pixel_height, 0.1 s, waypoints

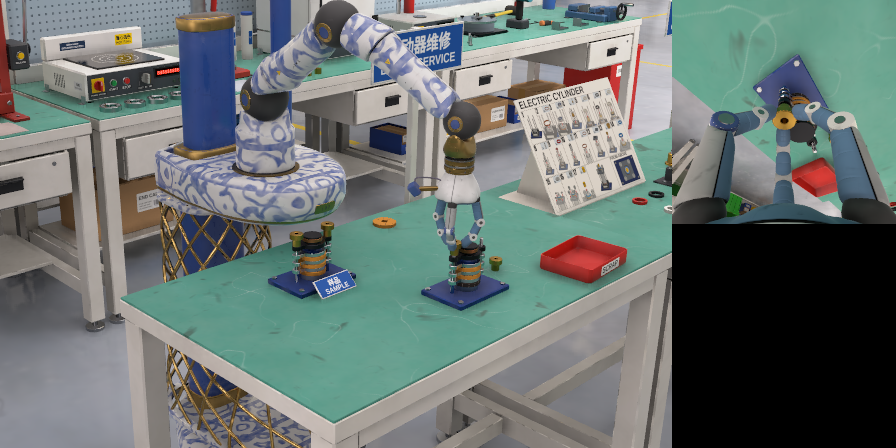R 247 720 1828, -1 100 0, 36 0 93, 22, tips 0 -18 146, 16 10 146, -18 9 146. Base. Camera 848, 0 35 94, 100 -1 0

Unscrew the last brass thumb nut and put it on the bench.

R454240129501443500486t500514493i483489490m518491490 B500500500
